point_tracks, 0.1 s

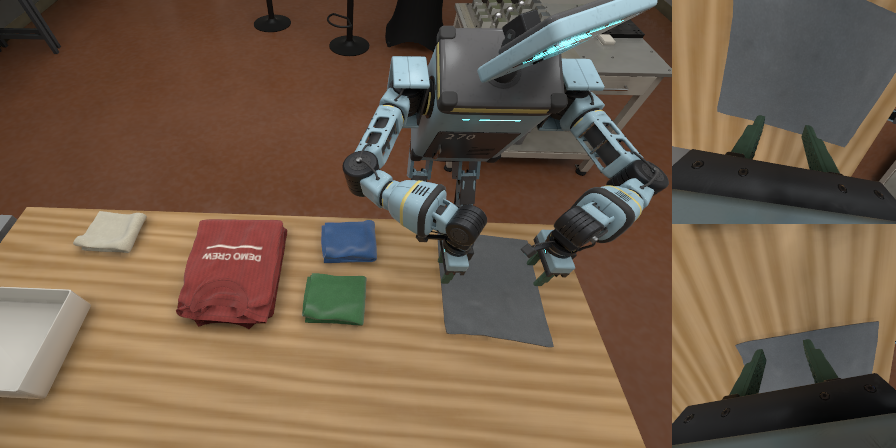R 295 124 949, 1 58 81, 4 -81 58, 53. L 540 130 941, 1 60 80, 4 -80 60, 53. Base. Camera 981, -1 -59 -81
0: (454.8, 245.1, 0.851)
1: (444.8, 280.7, 0.928)
2: (441.1, 257.0, 0.970)
10: (557.1, 246.9, 0.845)
11: (530.7, 259.4, 0.962)
12: (538.8, 283.1, 0.919)
base: (0.000, 0.000, 0.000)

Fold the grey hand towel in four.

0: (454.6, 244.9, 0.851)
1: (444.7, 280.5, 0.928)
2: (441.0, 256.8, 0.970)
10: (556.9, 246.7, 0.844)
11: (530.6, 259.2, 0.962)
12: (538.7, 282.9, 0.919)
base: (0.000, 0.010, 0.000)
